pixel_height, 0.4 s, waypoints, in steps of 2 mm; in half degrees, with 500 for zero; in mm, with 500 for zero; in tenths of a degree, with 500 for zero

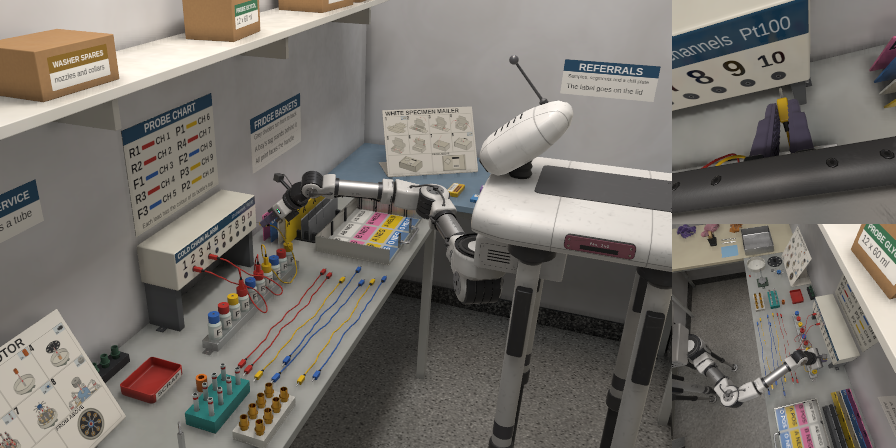R -222 897 1914, -68 68 28, 39 1 92, 11. Base. Camera 1934, 0 43 90, 100 0 0

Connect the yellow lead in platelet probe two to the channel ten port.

R262223513500499500489
